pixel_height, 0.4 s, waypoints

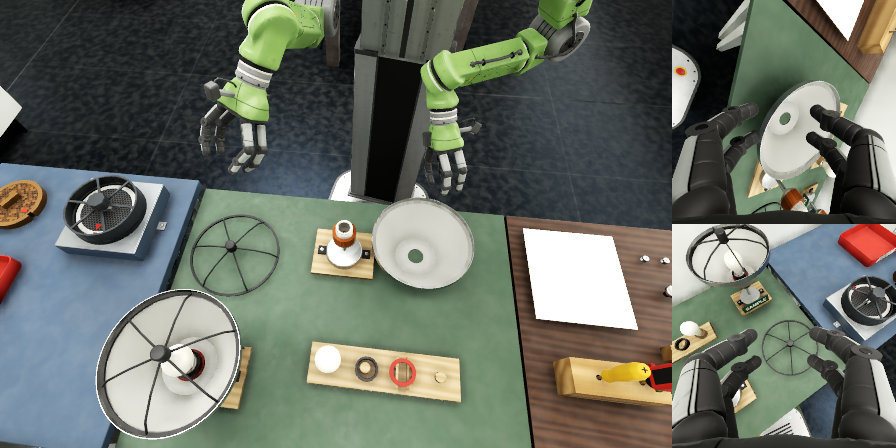R -220 549 452, -42 74 -52, -78 0 63, 57, tips 18 -37 146, 18 36 147, -18 36 147, -18 -36 147. L 255 737 517, 14 82 -55, 19 -57 -80, 57, tips 18 36 146, 18 -37 146, -18 -36 146, -18 36 146. Base. Camera 890, -1 88 48, 100 2 0

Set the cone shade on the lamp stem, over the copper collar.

R226156341500500500501t500499500i500500500m500500500r500500500 L425179152500538500499t500500500i500500500m500500500r500501500 B500500500
